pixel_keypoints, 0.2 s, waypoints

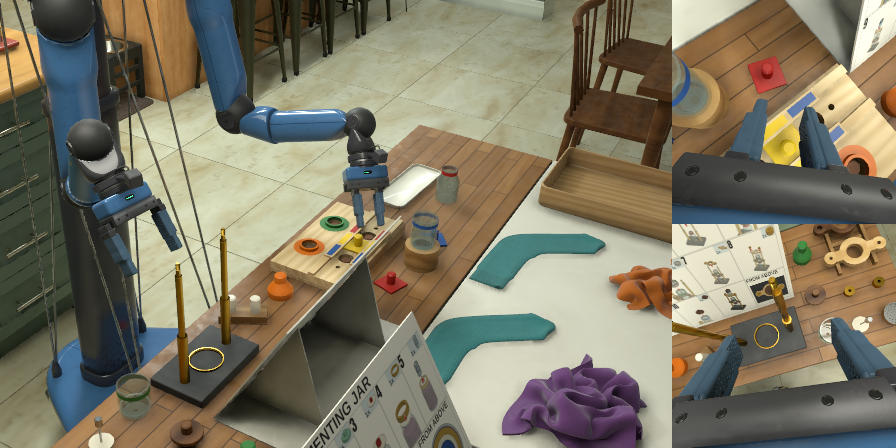R -319 56 1505, 45 89 13, -59 40 -70, 94. L 77 -6 1940, 11 99 -10, -97 8 -22, 36. Base. Camera 1133, 4 -85 -53

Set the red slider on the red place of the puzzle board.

R284455500 L525422493524503493547497496 B500500500
